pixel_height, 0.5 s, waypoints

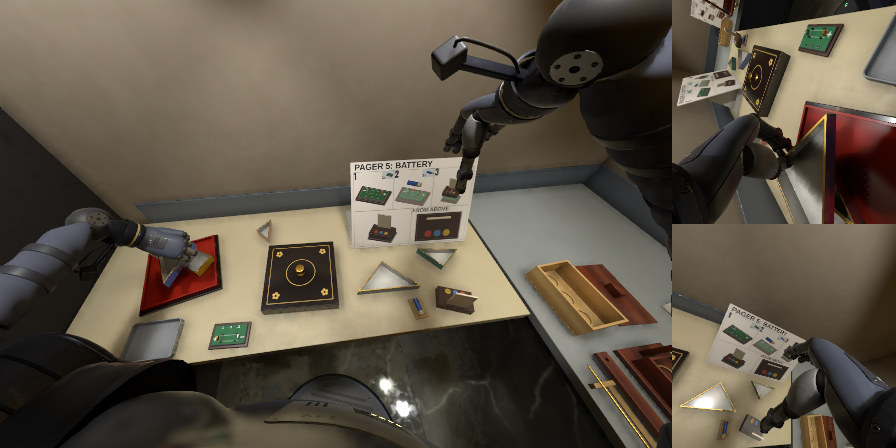R 210 232 332, 0 100 0, 19 0 98, 96, tips 15 -12 123, 21 106 124, 4 106 125, -13 107 122, -28 104 102. L -451 571 364, -11 90 42, -97 -19 15, 0, tips 15 -41 124, 25 -54 126, 7 -53 125, -10 -42 56, -22 -42 51. Base. Camera 679, 0 76 65, 100 0 0

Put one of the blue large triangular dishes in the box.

R455163447t500500500 L159270080499531501500t503473488i496513494m499511494r500500500l501501501 B500500500
